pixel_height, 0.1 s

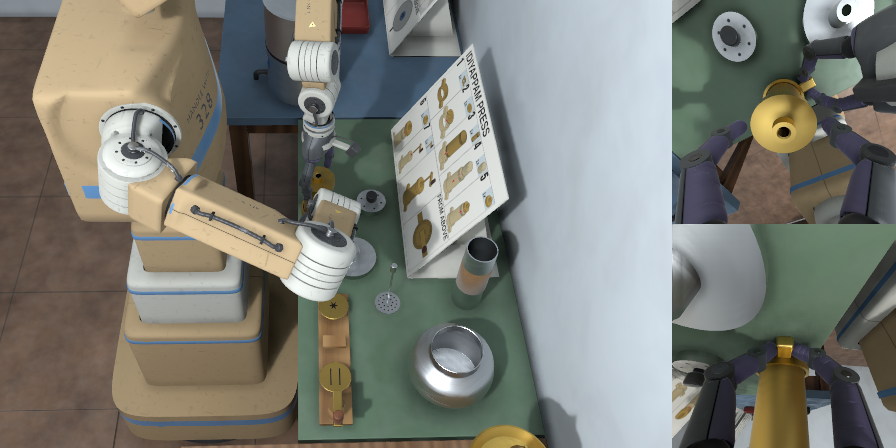R 0 1203 882, -5 85 52, -99 0 -10, 13, tips 0 -15 146, 0 15 146. L -5 1103 934, 0 100 0, -41 -1 -91, 80, tips 0 49 146, 0 -48 147. Base. Camera 1219, 2 80 59, 100 -3 0

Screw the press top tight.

R319226016500500500487t500507497i500489496 L317177116500448500501t500501500i500499500 B500500500
